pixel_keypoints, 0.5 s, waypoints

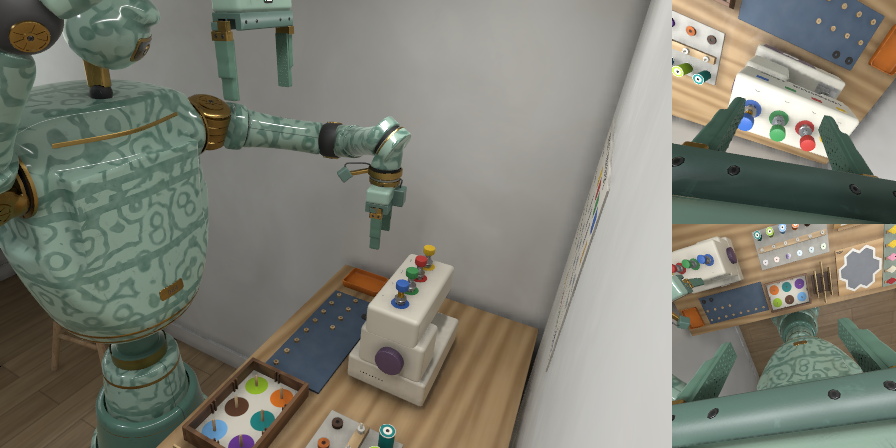R -107 -196 653, 1 90 44, -50 38 -78, 110. L 96 21 1010, -3 89 45, 33 -42 85, 80. Base. Camera 847, 4 -88 -46

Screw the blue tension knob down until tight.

R416150499 L544434507545496508535526507 B500500500
